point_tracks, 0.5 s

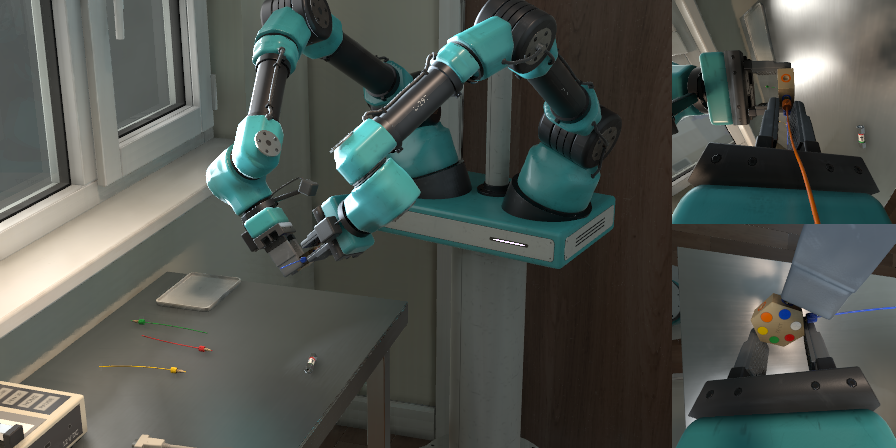R -72 70 1926, 55 83 -8, -18 2 -98, 44. L -33 41 1885, -61 48 63, 42 87 -26, 15. Camera 1611, -2 -94 -34
0: (255.5, 205.6, 1.936)
1: (297.1, 262.7, 1.958)
2: (289.0, 264.8, 1.894)
10: (359.8, 213.0, 1.809)
11: (319.6, 256.5, 1.880)
12: (311.0, 238.2, 1.889)

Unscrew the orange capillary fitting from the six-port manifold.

0: (255.5, 205.6, 1.936)
1: (296.5, 262.8, 1.953)
2: (289.6, 264.6, 1.899)
10: (359.1, 205.9, 1.818)
11: (310.9, 246.2, 1.880)
12: (318.9, 234.9, 1.907)
